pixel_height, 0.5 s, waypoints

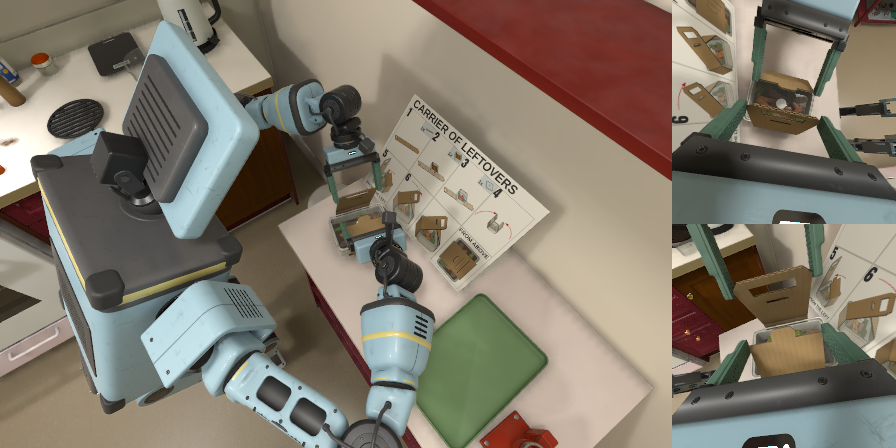R 44 744 414, -26 50 83, 95 0 30, 99. L 24 695 477, 17 86 -49, -95 1 -32, 99. Base. Camera 868, -3 87 49, 100 4 0

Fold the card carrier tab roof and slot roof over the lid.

R364222124500500500498 L357195163489500497497
